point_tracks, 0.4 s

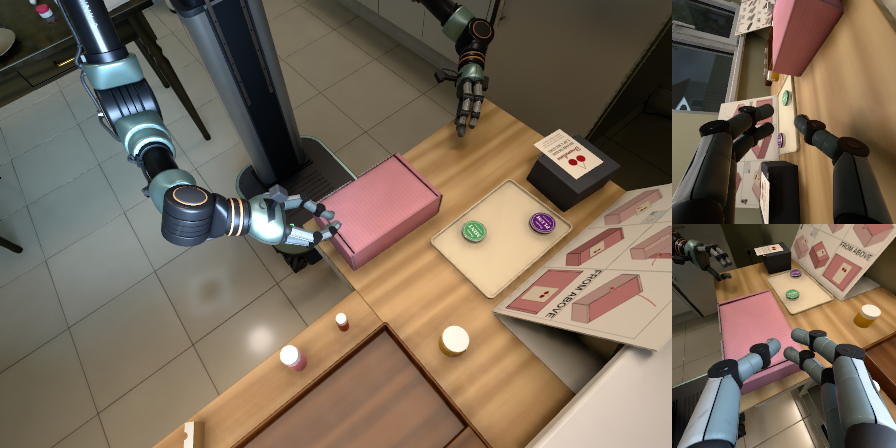R -14 -6 656, 87 3 48, 24 83 -49, 6, tips 0 -12 145, 12 16 146, -12 6 147. L 292 -224 832, -19 95 -24, 1 25 97, 22, tips 0 20 145, 12 -19 147, -12 -18 146. Base. Camera 731, -11 -48 -87
0: (261.8, 217.2, 0.597)
1: (325.2, 213.8, 0.662)
2: (328.7, 226.0, 0.649)
3: (0.000, -0.012, 0.145)
4: (0.012, 0.016, 0.146)
5: (-0.012, 0.006, 0.147)
10: (468.7, 79.3, 0.862)
11: (460.6, 129.1, 0.853)
12: (466.6, 119.7, 0.812)
13: (0.000, 0.020, 0.145)
14: (0.012, -0.019, 0.147)
15: (-0.012, -0.018, 0.146)
base: (0.000, 0.000, 0.000)

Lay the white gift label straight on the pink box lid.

0: (261.7, 217.3, 0.597)
1: (325.6, 215.2, 0.661)
2: (328.2, 224.5, 0.651)
3: (0.000, -0.006, 0.145)
4: (0.012, 0.010, 0.146)
5: (-0.012, 0.005, 0.146)
10: (472.6, 80.9, 0.882)
11: (467.3, 127.3, 0.859)
12: (471.1, 115.6, 0.820)
13: (0.000, 0.020, 0.146)
15: (-0.012, -0.019, 0.146)
